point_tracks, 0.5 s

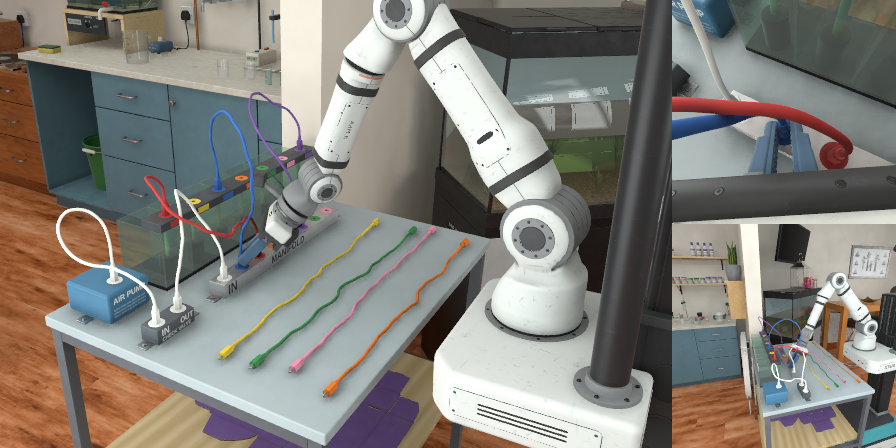R -182 66 1333, -68 67 30, -1 -42 91, 12. Camera 671, 2 -91 -42
0: (283.7, 215.7, 1.297)
1: (243.4, 259.5, 1.318)
2: (245.1, 252.1, 1.347)

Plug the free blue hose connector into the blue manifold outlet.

0: (283.1, 215.7, 1.297)
1: (243.0, 261.6, 1.312)
2: (245.5, 251.0, 1.354)
